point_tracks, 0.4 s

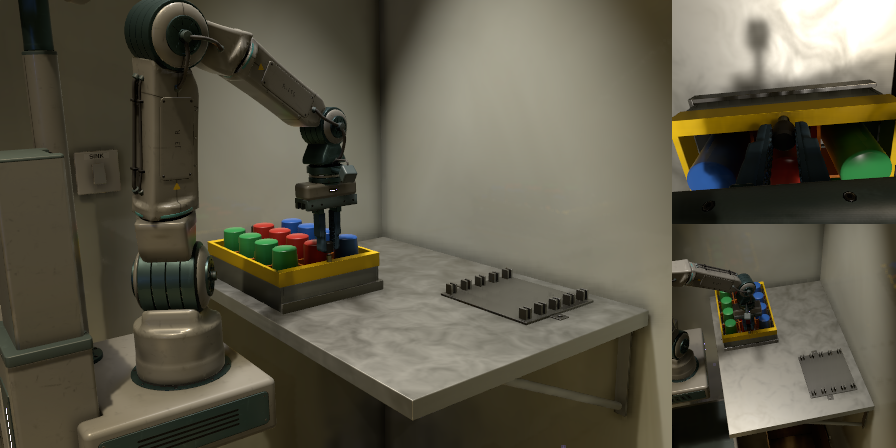R -15 38 1253, 3 98 21, -83 15 -54, 19. Base. Camera 413, -3 -98 -21
0: (324.7, 180.7, 1.228)
1: (335.3, 241.1, 1.263)
2: (318.5, 244.3, 1.242)
base: (0.000, 0.000, 0.000)

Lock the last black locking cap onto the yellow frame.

0: (324.7, 182.1, 1.228)
1: (331.4, 243.2, 1.259)
2: (322.7, 244.9, 1.248)
